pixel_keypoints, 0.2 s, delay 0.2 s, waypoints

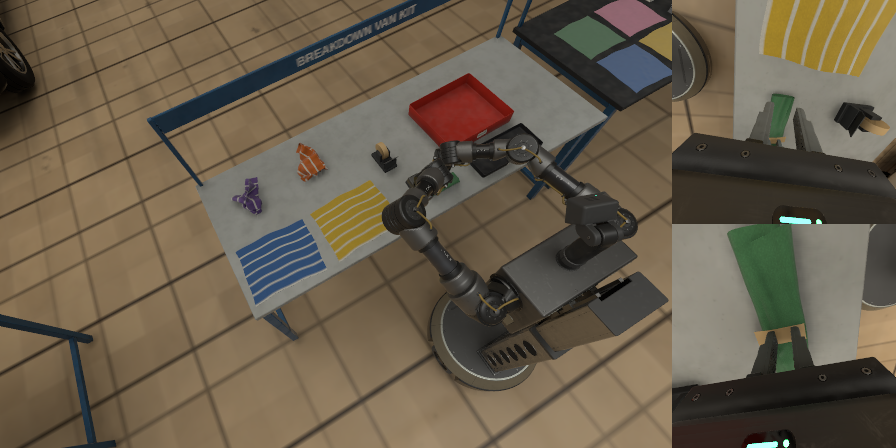R 454 -174 1586, 9 45 89, 49 76 -43, 20. L 315 -111 1445, -4 23 97, -50 -84 18, 28. Base. Camera 1407, -9 -45 -89

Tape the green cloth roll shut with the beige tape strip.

R604419504596437503602447504 L583444500572451500578466500 B499500500
